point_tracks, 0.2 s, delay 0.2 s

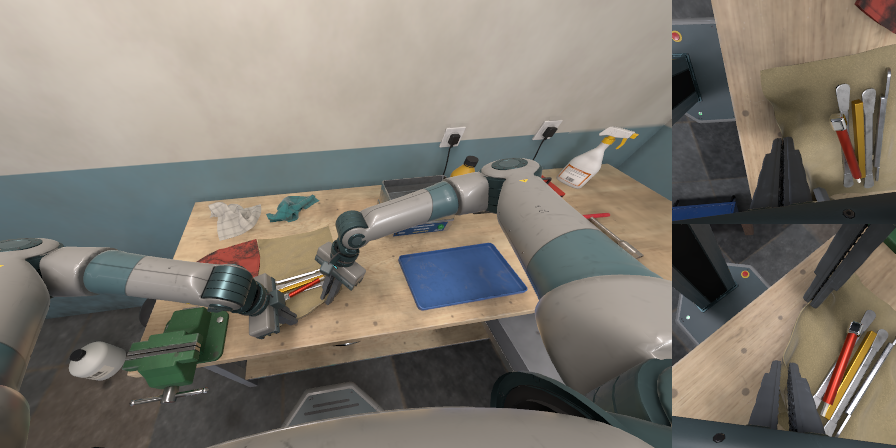R -26 215 658, -25 78 57, -74 -53 41, 10. L -122 262 617, 30 56 77, -25 -74 63, 2. Base. Head -8 48. Camera 1577, 0 -67 -75
0: (336.6, 269.2, 0.589)
1: (330.0, 299.8, 0.652)
2: (322.6, 292.9, 0.664)
10: (267.5, 306.2, 0.524)
11: (290.3, 314.0, 0.624)
12: (291.3, 322.0, 0.610)
base: (0.000, 0.000, 0.000)
head: (-0.140, 0.839)

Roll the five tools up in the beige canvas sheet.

0: (345.5, 278.9, 0.581)
1: (332.7, 305.2, 0.650)
2: (329.0, 298.9, 0.661)
10: (266.6, 306.8, 0.536)
11: (290.9, 315.9, 0.631)
12: (291.5, 323.1, 0.618)
